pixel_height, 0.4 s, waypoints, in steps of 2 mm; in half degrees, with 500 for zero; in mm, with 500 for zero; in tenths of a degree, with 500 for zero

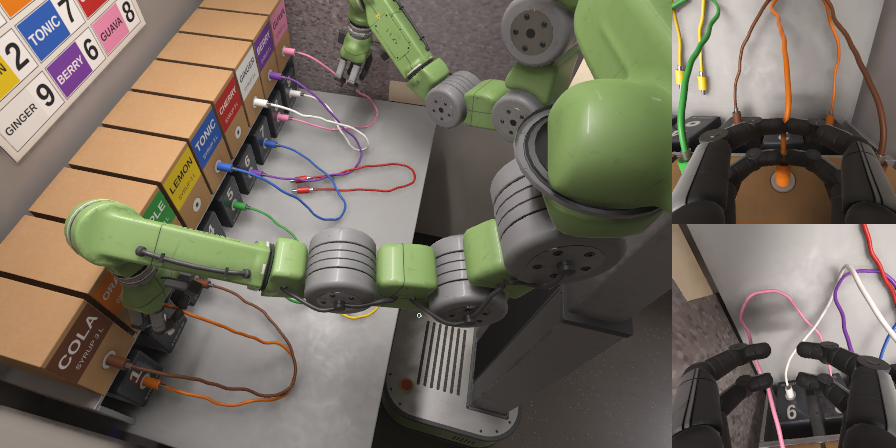R 14 719 954, -13 99 7, -45 0 -89, 24, tips 18 -20 131, 18 20 131, -18 20 131, -18 -20 131. L -315 680 290, -2 100 1, -26 0 -96, 0, tips 19 8 131, 18 -7 130, -18 -9 129, -18 9 130. Base. Camera 1721, -3 83 56, 100 4 0

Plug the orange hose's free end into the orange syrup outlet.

R351081501500500500501i500500500m500500500r500500500 L175307526500501501523t500513501i500486501m500488502r500512501 B500500500
